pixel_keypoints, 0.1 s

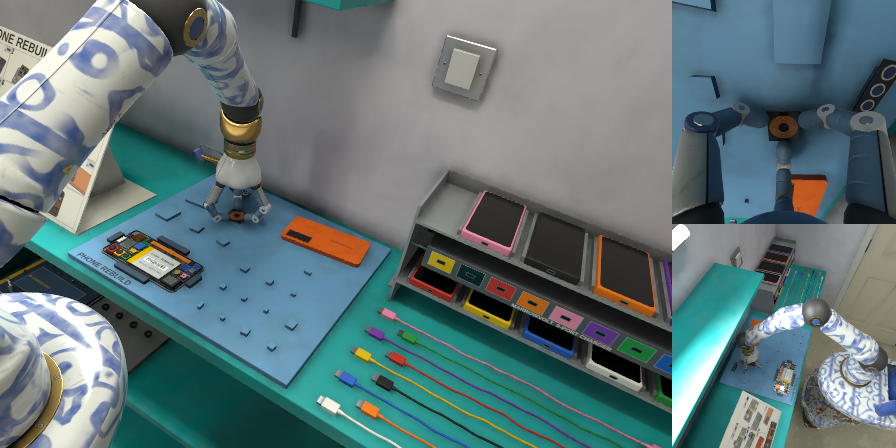R -207 -16 936, -16 80 57, 77 -26 59, 37, tips 0 -27 133, 22 13 132, -23 13 132. Base. Camera 1375, 17 -80 -57

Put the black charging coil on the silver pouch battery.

R403410498391490503410482494t500503499i497498499m502499499 B500500500
